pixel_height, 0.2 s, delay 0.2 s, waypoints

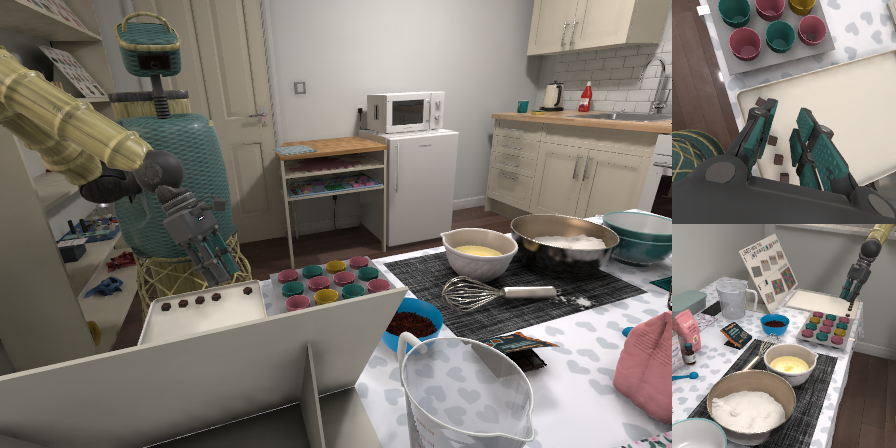R -257 345 636, 41 91 -11, -26 0 -96, 28. Base. Camera 424, -2 37 93, 100 5 0

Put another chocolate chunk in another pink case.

R213274068501502501500 B500500500
